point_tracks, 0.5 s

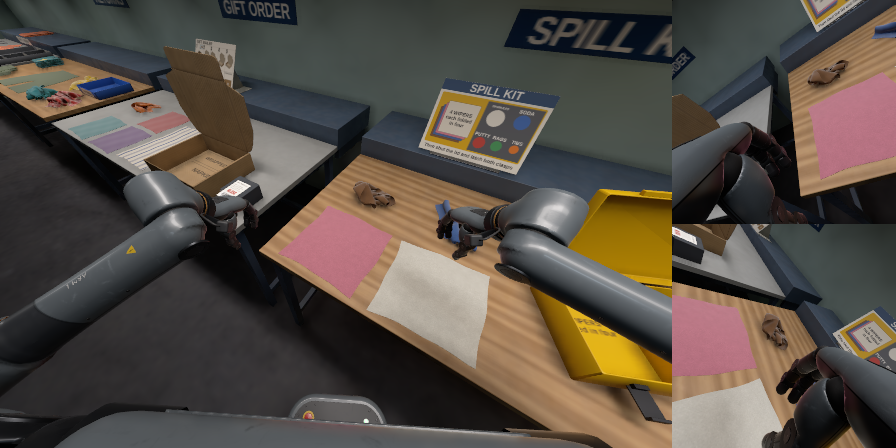R 274 46 535, 1 67 74, -12 -74 67, 44, tips 17 16 124, 26 77 125, 6 77 125, -13 40 66. L -227 21 551, -1 67 74, -23 72 -65, 52, tips 16 -12 124, 27 -80 125, 6 -81 124, -13 -40 67. Base. Head 3 48. Camera 670, 0 -67 -74
0: (472.3, 206.0, 0.446)
1: (456.3, 253.6, 0.513)
2: (443.9, 232.2, 0.556)
3: (0.017, 0.016, 0.124)
4: (0.026, 0.077, 0.125)
5: (0.006, 0.077, 0.125)
6: (-0.013, 0.040, 0.066)
10: (225.2, 194.4, 0.462)
11: (234.9, 243.1, 0.527)
12: (249.4, 221.2, 0.574)
13: (0.016, -0.012, 0.124)
14: (0.027, -0.080, 0.125)
15: (0.006, -0.081, 0.124)
16: (-0.013, -0.040, 0.067)
base: (0.000, 0.000, 0.000)
head: (0.051, 0.838)

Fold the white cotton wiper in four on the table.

0: (472.2, 206.0, 0.445)
1: (456.2, 253.7, 0.513)
2: (443.8, 232.2, 0.556)
5: (0.006, 0.076, 0.125)
10: (225.0, 194.5, 0.461)
11: (234.8, 243.1, 0.527)
12: (249.3, 221.3, 0.574)
14: (0.027, -0.081, 0.125)
16: (-0.013, -0.040, 0.066)
base: (0.000, 0.000, -0.255)
